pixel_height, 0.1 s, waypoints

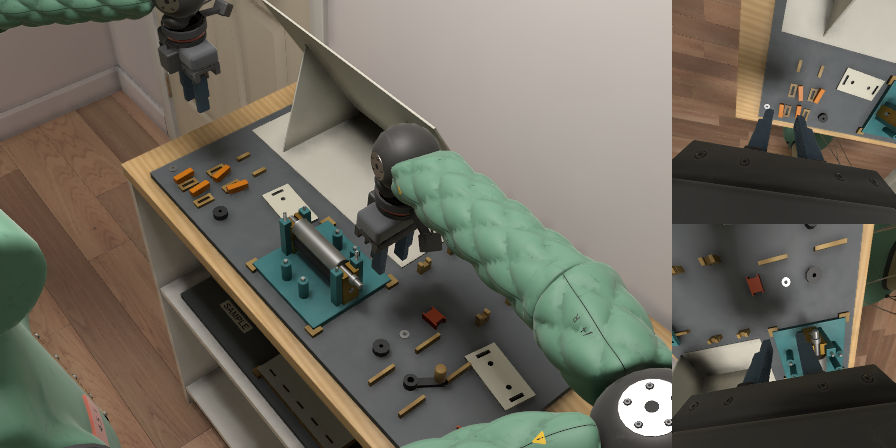R 70 914 790, -6 100 6, -78 -1 -63, 33. L -241 863 1100, 0 100 0, 61 0 -79, 30. Camera 1033, -1 73 68, 100 1 0

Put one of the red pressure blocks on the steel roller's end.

R425289082498500498500 L195098170501500499500
